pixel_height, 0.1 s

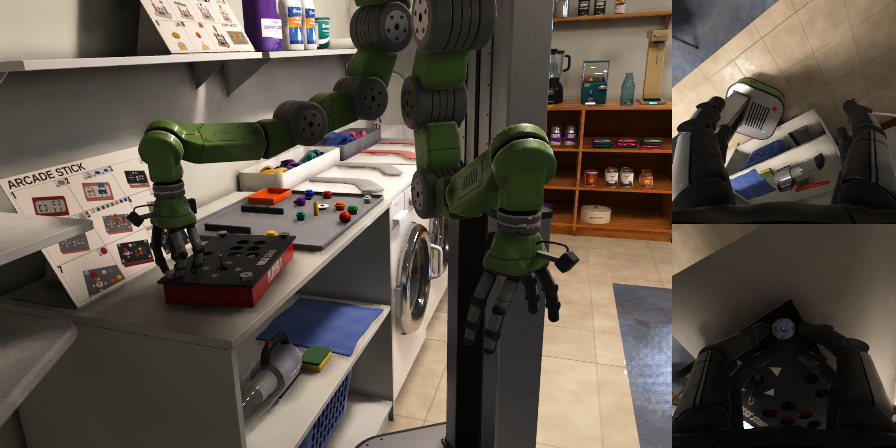R -340 404 1070, -1 100 0, -74 -1 68, 32, tips 19 -24 146, 18 24 147, -18 24 147, -18 -23 146. L 247 402 758, 0 100 0, -81 0 -58, 126, tips 18 74 147, 18 -74 147, -18 -74 147, -18 74 147. Base. Camera 477, -1 29 96, 100 5 0

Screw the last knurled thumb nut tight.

R178267071500501500496t500502500i500497500m500497500r500502500 L512323075500500500500 B500500500
